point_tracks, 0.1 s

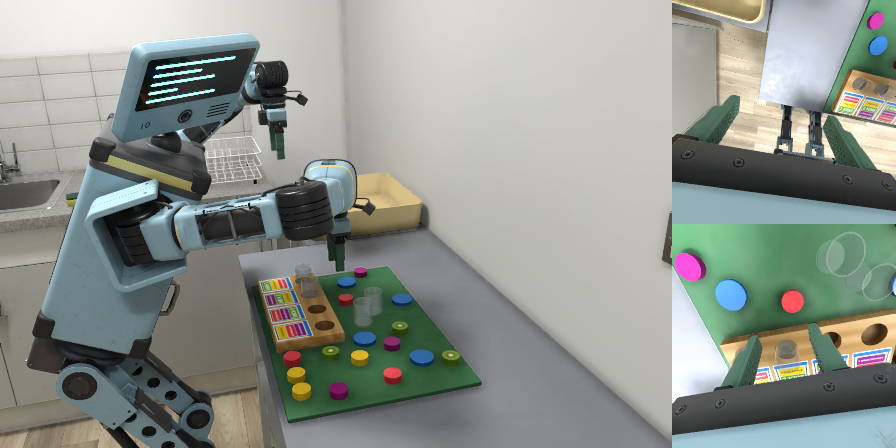R 1 90 1457, 3 94 35, 27 33 -90, 56. L -164 -206 1672, 4 94 35, 25 33 -91, 100. Base. Camera 717, -4 -93 -35
0: (333.5, 213.8, 1.415)
1: (331.1, 254.1, 1.491)
2: (339.6, 266.1, 1.422)
10: (273.2, 106.5, 1.630)
11: (280.0, 154.3, 1.617)
12: (273.3, 144.9, 1.727)
base: (0.000, 0.000, 0.000)

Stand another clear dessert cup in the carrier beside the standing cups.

0: (350.4, 221.4, 1.390)
1: (347.1, 262.1, 1.467)
2: (356.7, 274.6, 1.398)
10: (273.2, 106.4, 1.630)
11: (280.0, 154.3, 1.617)
12: (273.2, 144.8, 1.727)
